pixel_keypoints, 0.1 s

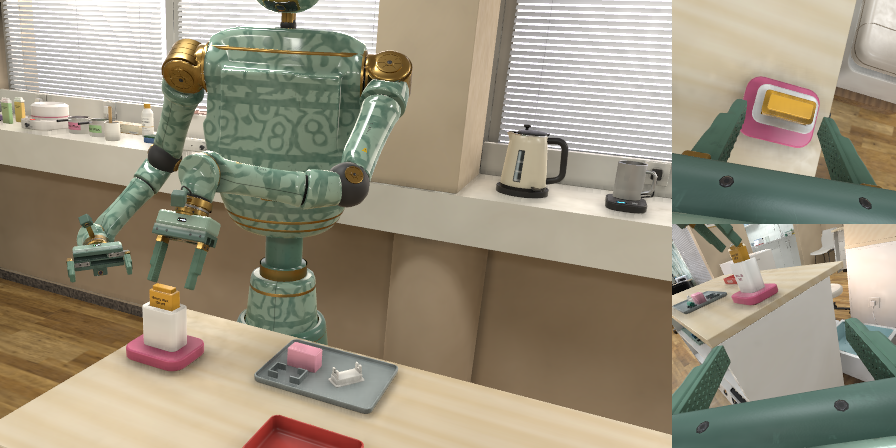R -538 111 1354, 41 35 -85, -91 11 -39, 110. L -299 100 1076, -23 95 -22, -94 -15 32, 68. Base. Camera 563, 6 -96 -28

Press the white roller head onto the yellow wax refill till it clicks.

R263541500 L370476504333564498381574507 B500500500
